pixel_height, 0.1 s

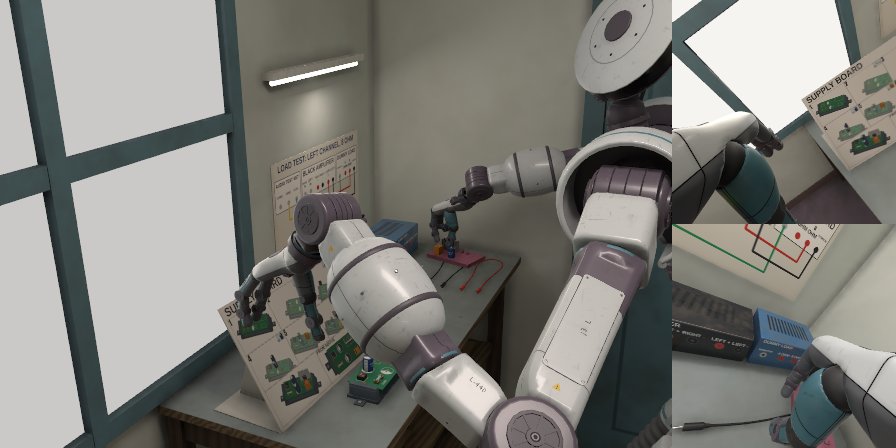R 325 785 2136, -4 100 5, -55 -7 83, 18, tips 22 32 153, 23 85 155, 9 54 93. L -112 562 1122, 0 100 0, 85 0 -53, 119, tips 21 14 152, 30 -130 154, 6 -130 154. Base. Camera 905, -1 32 95, 100 3 0

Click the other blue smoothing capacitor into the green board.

R447234116501527499499t500500500i500500500m500500500 L283322342 B500500500
